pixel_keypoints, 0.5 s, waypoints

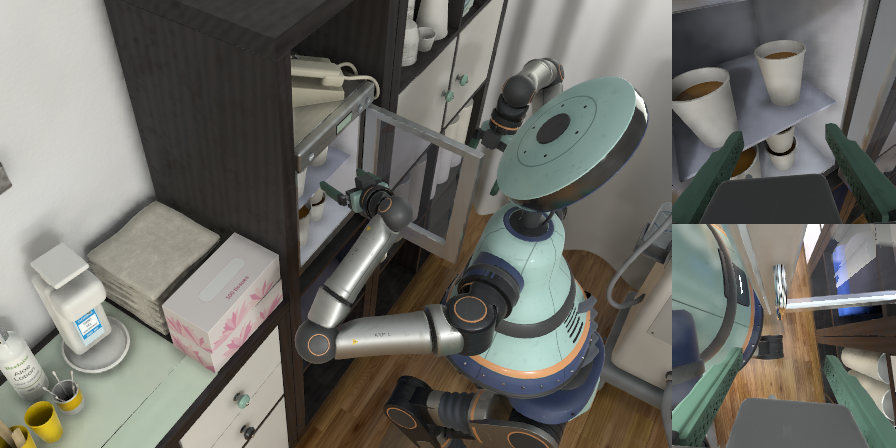R 332 -102 1505, -25 79 56, -69 -55 47, 80. L 15 -98 1435, -43 -34 83, 89 -33 33, 80. Camera 1230, 2 -67 -74

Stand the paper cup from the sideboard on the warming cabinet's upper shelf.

done
